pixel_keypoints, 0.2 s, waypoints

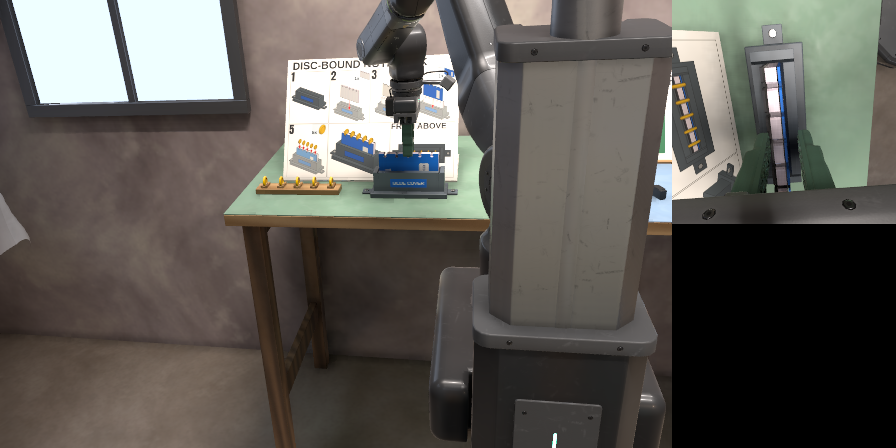R 158 -165 1368, 8 90 42, -19 43 -88, 24. Base. Camera 551, -7 -90 -42

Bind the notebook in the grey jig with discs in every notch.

R569301498572377498570387498 B500500500
